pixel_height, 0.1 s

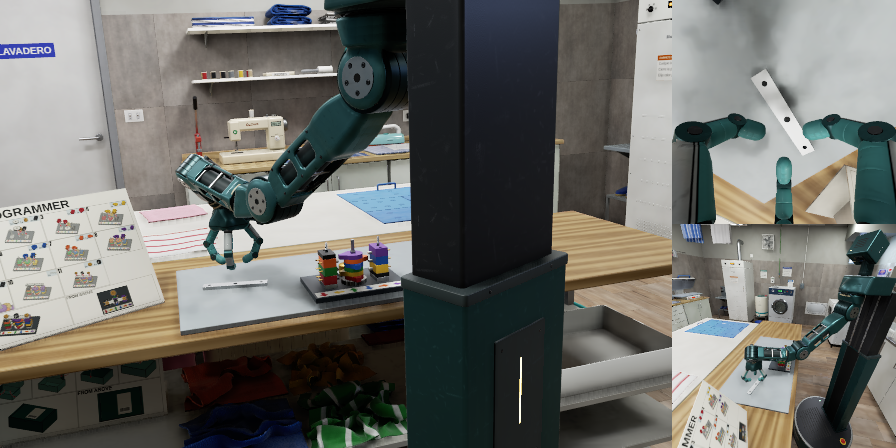R -262 411 1344, 0 100 0, -84 0 -55, 46, tips 0 -31 136, 27 16 136, -27 16 136. Base. Camera 473, -1 23 97, 100 5 0

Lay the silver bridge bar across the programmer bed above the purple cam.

R233270048500500500501t500500500i500500500m499500500
